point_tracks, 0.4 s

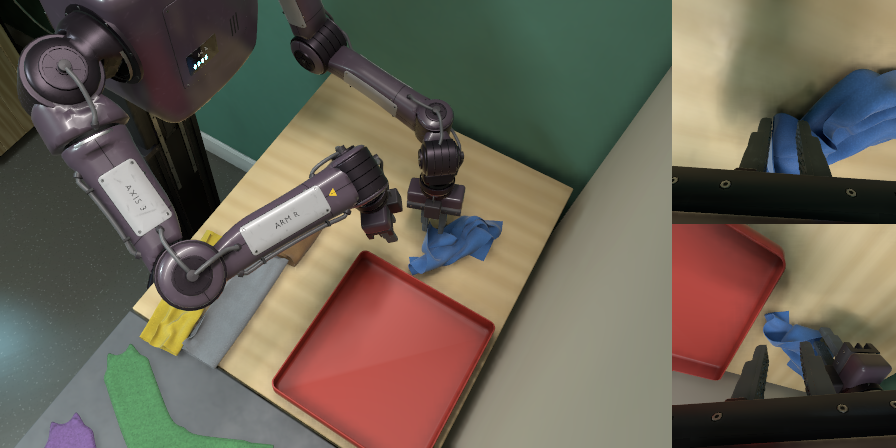R 104 8 1147, 35 44 83, -4 -87 48, 30. L 211 4 1294, 7 63 77, 96 17 -23, 23. Base. Camera 1957, 2 -48 -88
0: (370.5, 197.4, 1.048)
1: (390.4, 238.6, 1.135)
2: (388.2, 215.8, 1.160)
10: (435.5, 187.8, 1.201)
11: (442.2, 226.8, 1.289)
12: (422.3, 223.3, 1.299)
base: (0.000, 0.000, 0.000)

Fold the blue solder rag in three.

0: (370.6, 197.5, 1.048)
1: (390.5, 238.8, 1.135)
2: (388.2, 215.9, 1.160)
10: (438.6, 189.9, 1.198)
11: (441.2, 228.0, 1.290)
12: (422.5, 221.1, 1.301)
